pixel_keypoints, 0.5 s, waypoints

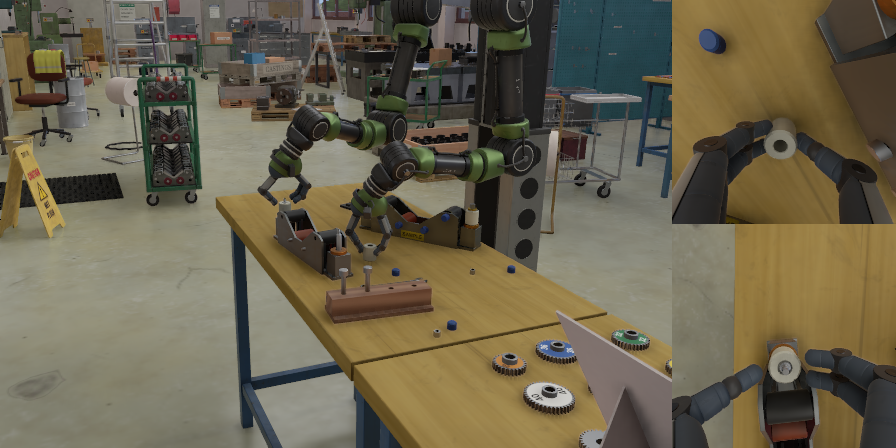R -140 -57 1807, -6 85 53, 88 -20 43, 40, tips 0 -29 130, 12 28 131, -12 28 131. L 82 59 1667, 1 95 32, -98 -5 19, 23, tips 0 19 145, 12 -21 147, -12 -22 146. Base. Camera 595, 0 -95 -30

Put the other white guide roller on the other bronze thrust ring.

R448392495t500500500i500500500m500500500 L532464500526532499537533500t500486494i500513495m500513496 B500500500
